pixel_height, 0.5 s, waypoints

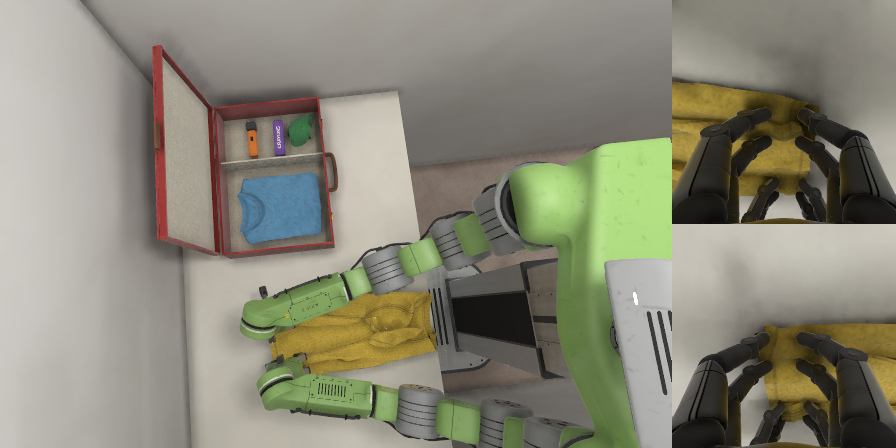R -177 1239 -41, 0 100 -7, 97 1 23, 28, tips 19 -22 146, 18 22 146, -18 22 146, -18 -22 147. L -135 1239 -154, -1 100 7, -96 1 -27, 27, tips 19 22 147, 18 -21 146, -18 -22 147, -18 21 147. Base. Camera 1257, -1 98 19, 100 1 0

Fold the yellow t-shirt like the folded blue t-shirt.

R275322015500500500472t500521492i500470488m500470487r500530486 L289365015500500500473t500485495i500519493m500521493r500479492 B500500500
